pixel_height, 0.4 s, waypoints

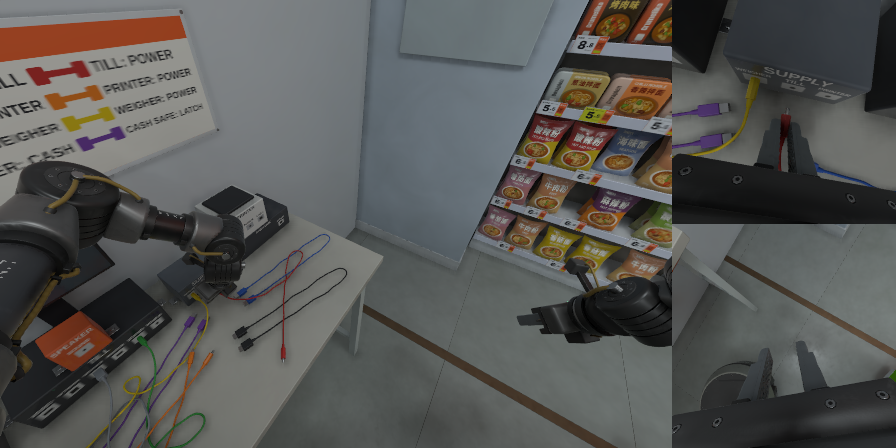R 427 533 280, -7 91 41, 99 0 17, 30. L -339 638 422, -42 87 27, 55 0 84, 11. Base. Head 0 42. Camera 682, 0 67 74, 100 0 0

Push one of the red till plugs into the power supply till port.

R531318148 L211285044500500500489 B500500500
